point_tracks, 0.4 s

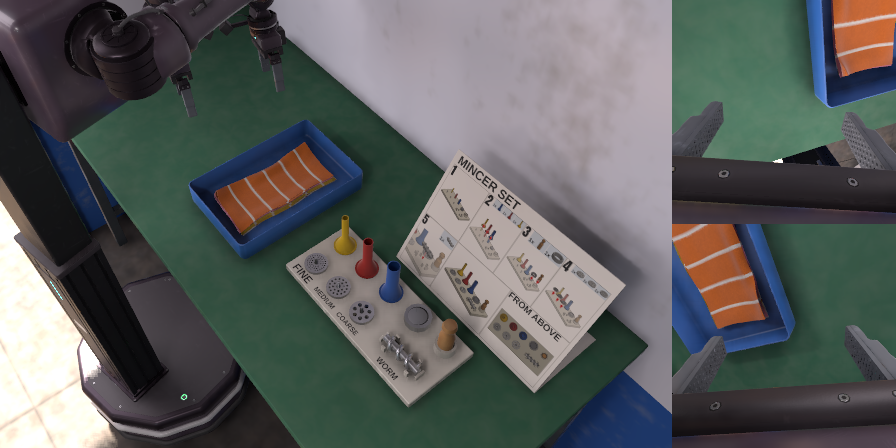R -154 -361 1602, 11 76 64, -36 -57 74, 110. L -354 -293 1553, 11 76 64, 37 57 -73, 110. Base. Camera 1267, -1 -60 -80
0: (263.0, 28.2, 1.525)
1: (279.8, 86.1, 1.554)
2: (264.2, 64.7, 1.650)
10: (171.9, 52.3, 1.476)
11: (191.3, 111.5, 1.506)
12: (180.0, 87.7, 1.601)
base: (0.000, 0.000, 0.000)

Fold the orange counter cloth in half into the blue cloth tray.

done
